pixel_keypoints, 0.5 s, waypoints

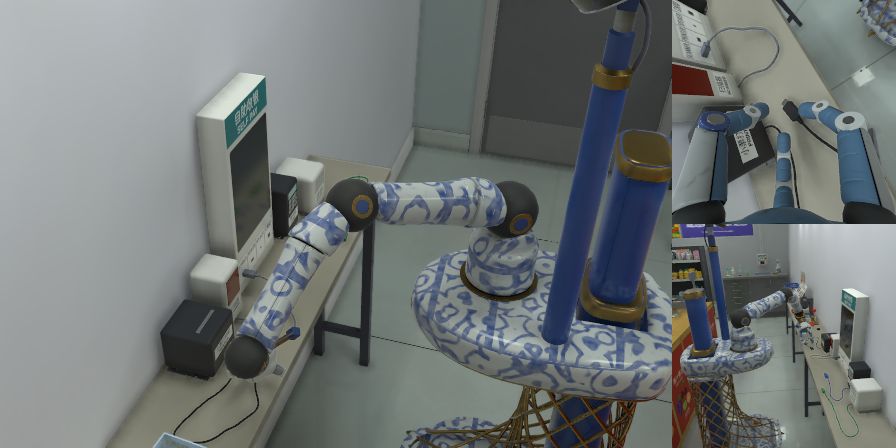R -158 273 1600, -1 17 98, 2 98 -17, 40, tips 0 -28 147, 24 14 147, -24 14 147. Base. Camera 1977, 0 -82 -57

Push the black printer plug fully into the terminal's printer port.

R412714493422692493421732494i500500500m500500500 B500500500
